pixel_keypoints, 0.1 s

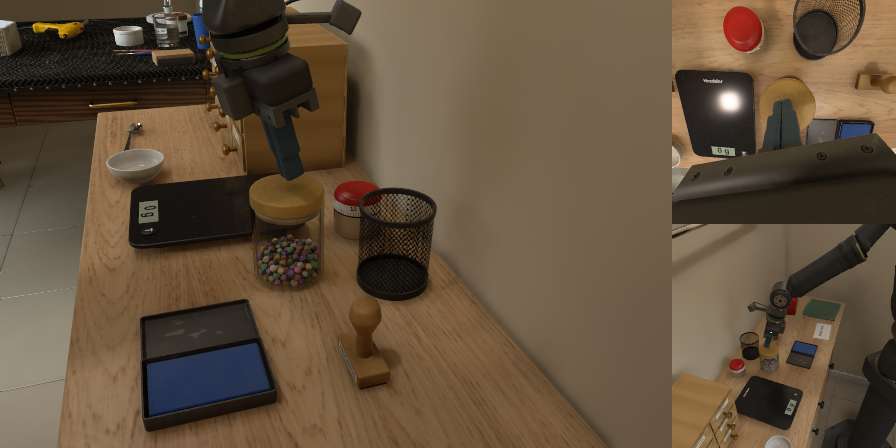R -48 -62 594, 20 77 60, 54 43 -72, 0. Camera 376, 2 -87 -49

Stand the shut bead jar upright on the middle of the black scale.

R421246498441395520466423476
